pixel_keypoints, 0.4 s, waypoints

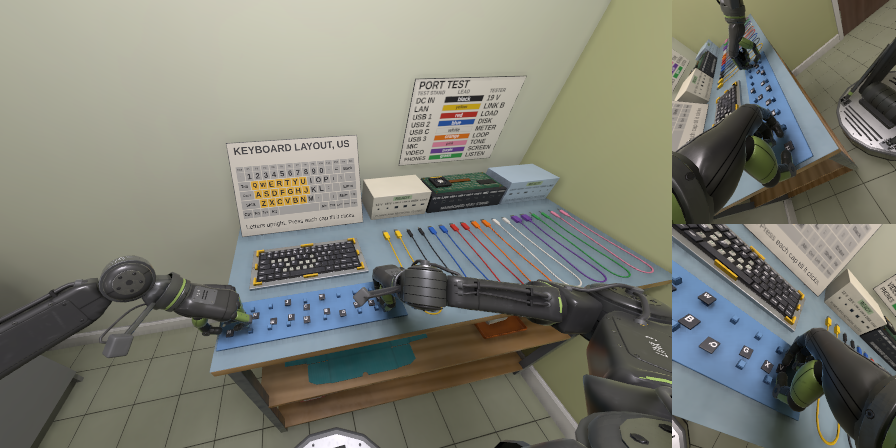R 114 191 577, 0 76 64, -19 -63 75, 4, tips 17 31 107, 18 57 109, 6 44 74, -10 40 66, -22 39 59. L -234 236 494, 0 78 63, -98 12 -15, 11, tips 17 -28 107, 18 -66 108, 6 -44 74, -10 -40 66, -21 -39 60. Base. Camera 515, 0 -77 -64

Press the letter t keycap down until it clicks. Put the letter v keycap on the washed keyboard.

R550565501544613506541605496t500508497i501494496m500500495r500500496l502500496 L375612500384659499403655501t500500500i500500500m500500500l500500500 B500500500
